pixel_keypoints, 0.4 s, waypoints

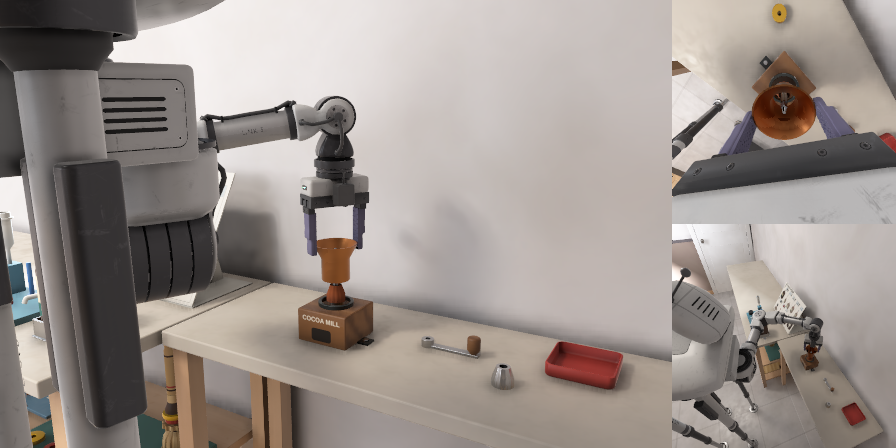R -1 37 1025, 1 97 22, 90 -11 43, 79. Base. Camera 425, -1 -98 -21

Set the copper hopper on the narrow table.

R483347489458454494509448484 B500500500
